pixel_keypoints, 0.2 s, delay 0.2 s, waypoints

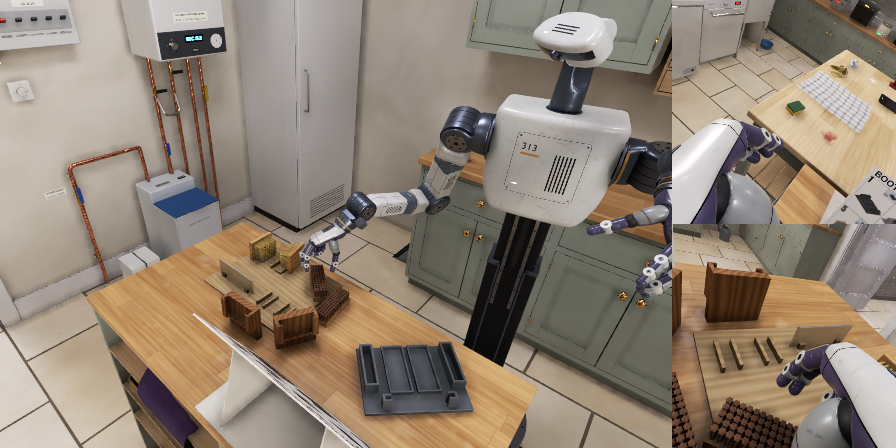R -49 131 1243, -12 96 24, -98 -8 -19, 63, tips 15 8 125, 23 86 126, 6 86 125, -10 40 66, -21 39 59. L 448 48 651, -84 49 24, -17 -65 74, 96, tips 15 12 123, 21 -106 124, 4 -106 125, -13 -107 122, -28 -104 102. Base. Camera 867, 3 -85 -53

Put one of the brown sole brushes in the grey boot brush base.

R488506502497564503468562502t500499500i500500500m500501500r500500500l500500500 L855489500t500500500i500500500m500500500l500500500 B500501500
